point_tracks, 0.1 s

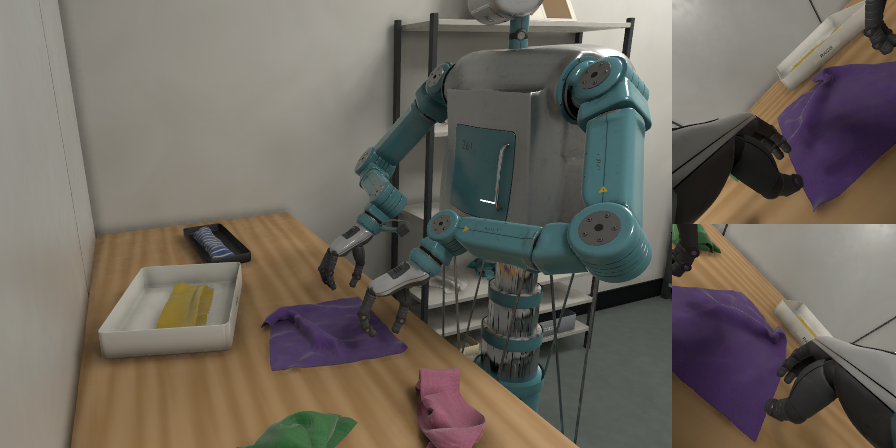R 16 138 1214, -8 97 25, -93 2 -37, 36, tips 15 21 124, 21 72 125, 4 72 125. L 92 198 1000, -8 96 26, 96 1 26, 35, tips 15 -22 124, 21 -72 126, 4 -72 126. Base. Camera 532, -2 -96 -29
0: (346.0, 232.5, 1.185)
1: (352.6, 281.1, 1.225)
2: (330.6, 282.5, 1.204)
3: (0.015, 0.021, 0.124)
4: (0.021, 0.072, 0.125)
5: (0.004, 0.072, 0.125)
10: (389.5, 267.4, 0.969)
11: (395.9, 325.4, 1.007)
12: (368.9, 326.5, 0.992)
13: (0.015, -0.022, 0.124)
14: (0.021, -0.072, 0.126)
15: (0.004, -0.072, 0.126)
base: (0.000, 0.000, 0.000)

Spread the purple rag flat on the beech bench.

0: (349.6, 238.2, 1.192)
1: (356.2, 286.3, 1.232)
2: (334.1, 287.7, 1.212)
4: (0.021, 0.073, 0.125)
10: (393.4, 274.5, 0.977)
11: (399.7, 331.6, 1.016)
12: (373.2, 333.2, 0.999)
